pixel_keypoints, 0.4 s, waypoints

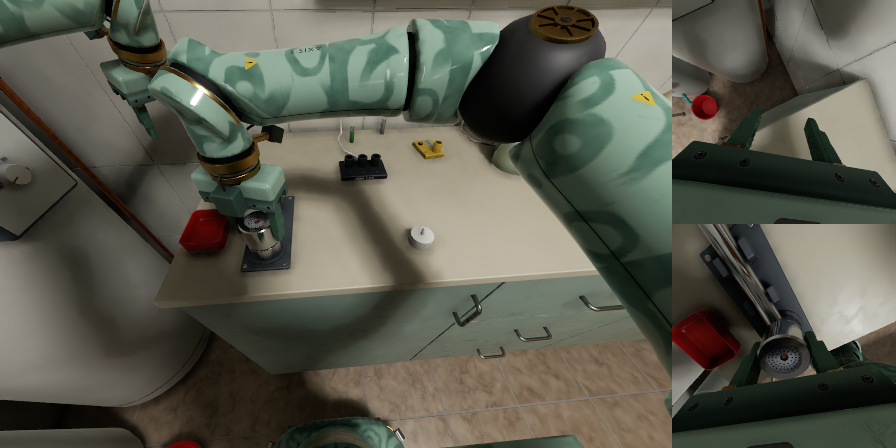R -130 9 383, 1 66 75, 98 16 -14, 58. L -346 -206 465, -29 48 83, 56 -62 55, 60. Base. Head -4 49. Camera 359, 0 -66 -75

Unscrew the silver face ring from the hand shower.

R400419496395517458450497538 L310258499
